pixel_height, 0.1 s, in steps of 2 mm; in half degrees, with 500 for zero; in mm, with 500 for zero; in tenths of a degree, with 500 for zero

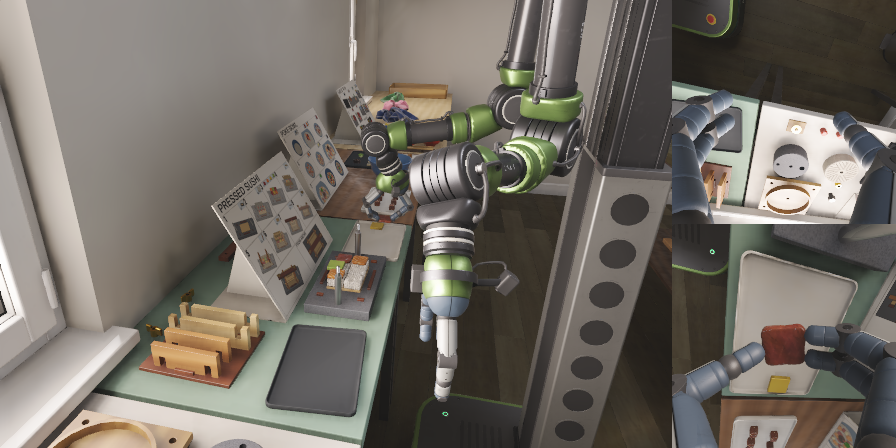R 135 544 1235, -16 99 1, -98 -16 -10, 32, tips 0 -25 129, 12 25 130, -12 24 130. L 134 416 503, 0 100 0, -9 0 -100, 92, tips 0 55 145, 12 -54 147, -12 -54 146. Base. Camera 1428, 0 41 91, 100 0 0

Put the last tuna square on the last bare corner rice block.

R376221455491554500485t500505498i500496498m500496499 L437356506500500500501t500500500i500500500m500500500
